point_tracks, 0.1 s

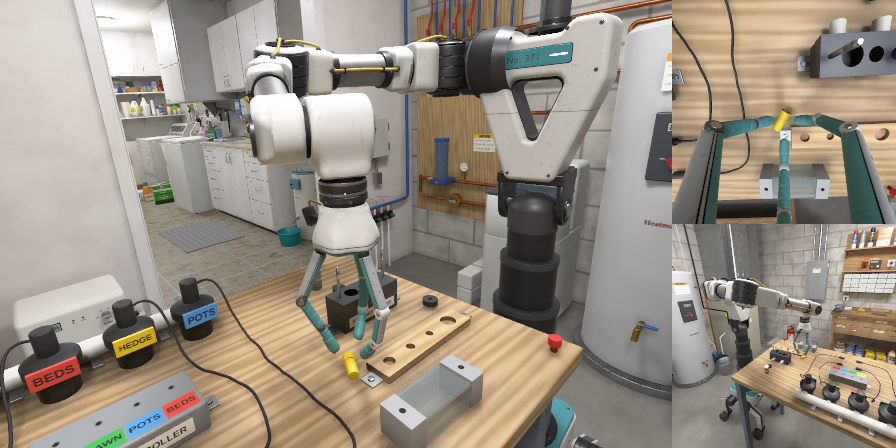R 23 166 526, 7 95 30, 99 -10 10, 36, tips 0 -24 199, 21 12 199, -21 12 199. Base. Camera 365, -7 -95 -30
0: (346.6, 262.5, 0.490)
1: (331.7, 344.1, 0.523)
2: (371.1, 338.7, 0.529)
3: (0.000, -0.024, 0.199)
4: (0.021, 0.012, 0.199)
5: (-0.021, 0.012, 0.199)
base: (0.000, 0.000, 0.000)

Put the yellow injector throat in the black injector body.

0: (347.5, 278.8, 0.499)
1: (333.1, 358.5, 0.531)
2: (371.4, 352.0, 0.539)
4: (0.021, 0.012, 0.200)
